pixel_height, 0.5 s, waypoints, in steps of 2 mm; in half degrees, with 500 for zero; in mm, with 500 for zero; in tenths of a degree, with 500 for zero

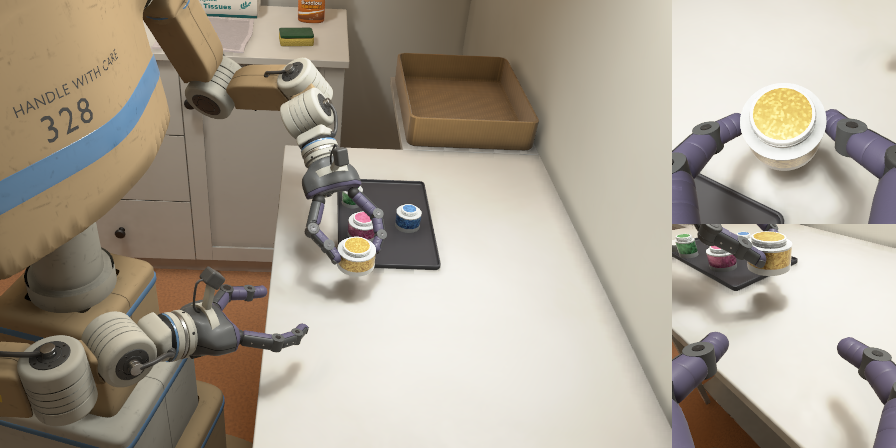R -48 659 691, 73 30 61, 64 0 -77, 78, tips 0 -48 146, 0 46 147. L 60 645 817, 35 58 -74, -91 1 -42, 50, tips 0 33 145, 0 -34 146. Base. Camera 1544, 3 59 81, 100 -5 0

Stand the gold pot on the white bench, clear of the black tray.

R277310443500500500501t500500500i500500500 L347287426500536501485t500466487i500548478 B500500500
